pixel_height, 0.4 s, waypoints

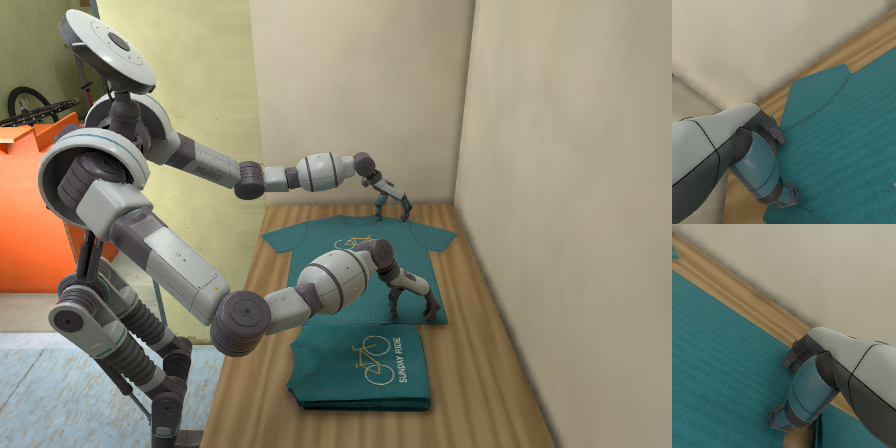R 209 973 1212, 0 100 0, 100 0 0, 75, tips 21 11 153, 30 106 155, 6 106 154. L 211 973 1822, -1 100 0, -100 -1 0, 74, tips 20 -11 153, 30 -105 155, 6 -105 154. Base. Camera 994, -1 48 88, 100 1 0

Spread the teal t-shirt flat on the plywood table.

R410313019500500500479t501519499i500488499m500493500 L391217019500500500479t502481499i500512499m500507500 B500500500
